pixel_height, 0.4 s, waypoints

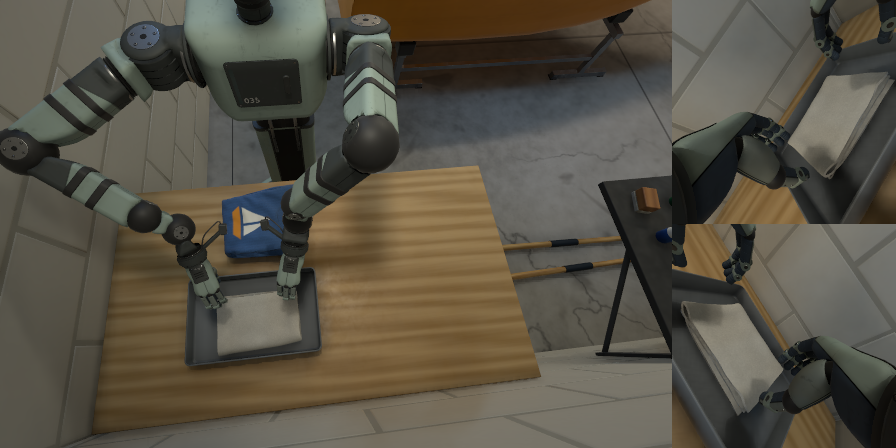R -271 853 134, 6 99 -14, 36 -16 -92, 45, tips 12 11 104, 18 68 105, 3 68 105, -11 69 102. L -101 854 154, -4 99 -15, 16 16 97, 44, tips 13 -11 105, 18 -68 105, 4 -68 105, -11 -68 103. Base. Camera 982, 3 94 35, 100 -3 0

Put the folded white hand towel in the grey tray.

R222282176501500501506t501498500i499502500m500502500r500502500 L300273175501500500506t500502500i500498500m500498500r500498500 B500500500
